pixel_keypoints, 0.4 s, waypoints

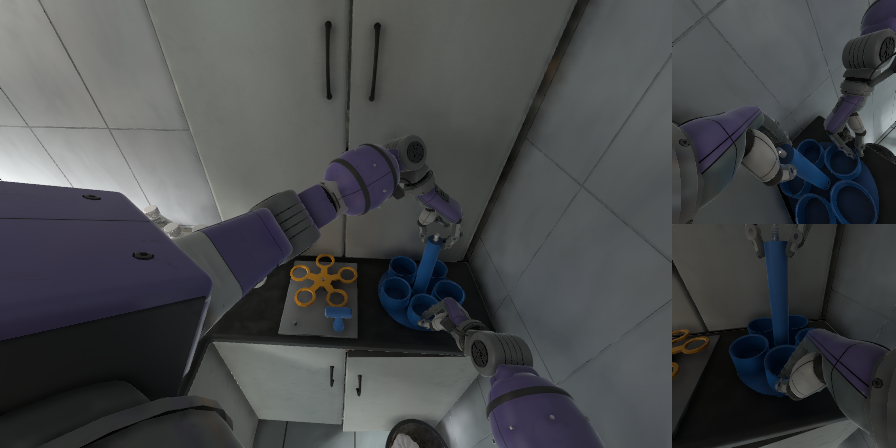R 211 233 658, -49 45 74, 49 -56 67, 0, tips 15 41 124, 17 52 125, 6 45 63, -10 43 56. L 230 39 633, 0 77 64, -96 -18 22, 25, tips 16 -26 124, 24 -67 126, 6 -66 125, -10 -43 56. Base. Head 40 40. Camera 1445, 0 -77 -64

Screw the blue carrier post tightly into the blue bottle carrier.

R627626500t506527487i505476488r500500500 L611460498586521500609526497t500502500i500497500m500497500r500500500 B500500500
